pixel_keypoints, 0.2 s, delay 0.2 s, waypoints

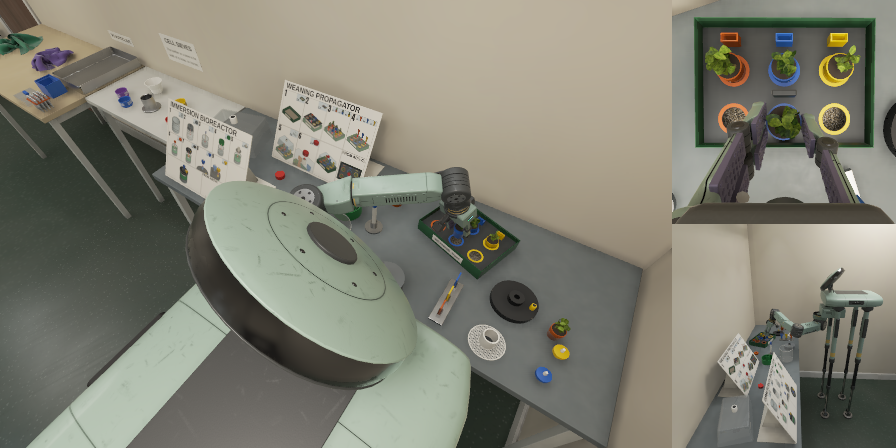R 368 8 1040, 35 40 85, 59 61 -53, 36. Base. Camera 1736, -5 -63 -78

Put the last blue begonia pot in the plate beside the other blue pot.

R619480509615499506627513511 B500500500
